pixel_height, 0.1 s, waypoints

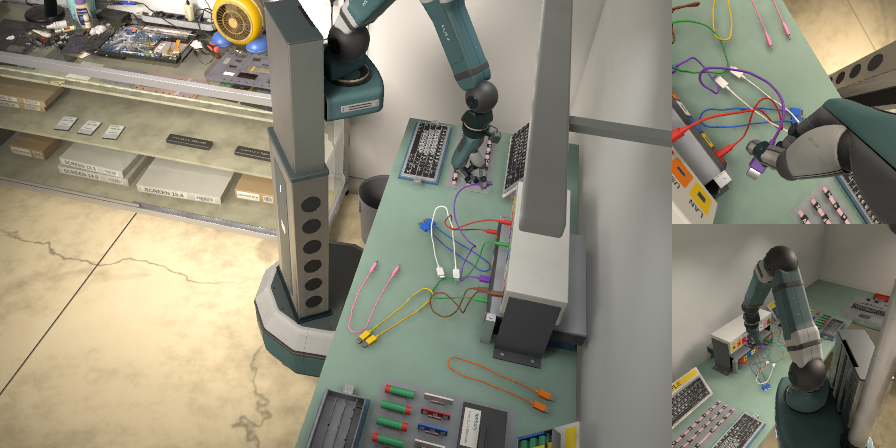R 377 1045 1265, 60 80 -2, -80 60 3, 0, tips 49 45 119, 21 46 120, 6 41 64. Base. Camera 1255, 0 69 72, 100 0 0

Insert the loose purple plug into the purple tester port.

R480182215500511500500t488505501i500499500m500500500 B500500500
